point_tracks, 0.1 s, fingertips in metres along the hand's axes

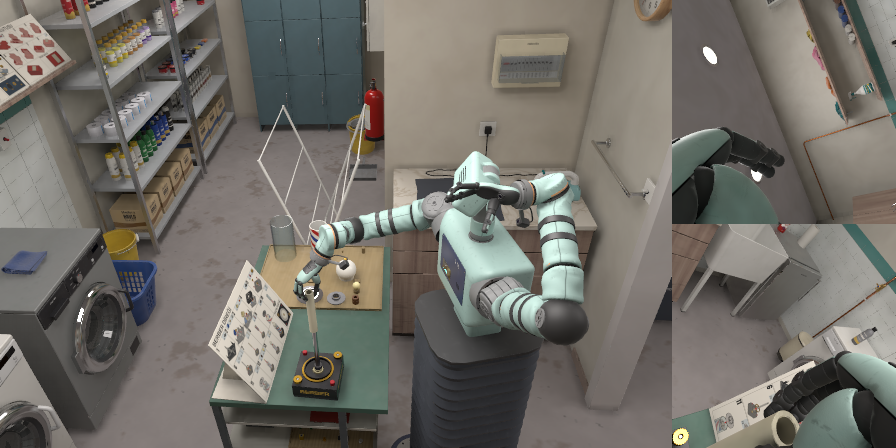R -81 215 1593, 7 82 57, -91 29 -31, 18, tips 13 22 104, 20 52 105, 4 53 105. L 275 -23 1109, -70 59 -41, 71 66 -24, 81, tips 13 10 103, 18 -89 104, 3 -90 105. Base. Camera 2340, -6 -82 -57
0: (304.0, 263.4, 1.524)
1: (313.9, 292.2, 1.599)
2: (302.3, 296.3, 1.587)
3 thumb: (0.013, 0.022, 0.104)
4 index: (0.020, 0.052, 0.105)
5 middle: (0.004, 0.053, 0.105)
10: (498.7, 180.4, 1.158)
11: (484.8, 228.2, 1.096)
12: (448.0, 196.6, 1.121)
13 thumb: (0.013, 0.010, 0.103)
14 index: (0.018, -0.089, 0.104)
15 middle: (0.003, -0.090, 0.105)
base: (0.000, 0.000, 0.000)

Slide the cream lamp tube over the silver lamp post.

0: (304.2, 265.0, 1.527)
1: (311.8, 294.4, 1.599)
2: (304.7, 297.0, 1.592)
3 thumb: (0.013, 0.039, 0.099)
4 index: (0.018, 0.043, 0.102)
5 middle: (0.005, 0.044, 0.102)
10: (498.7, 180.3, 1.158)
11: (484.8, 228.1, 1.096)
12: (448.0, 196.5, 1.121)
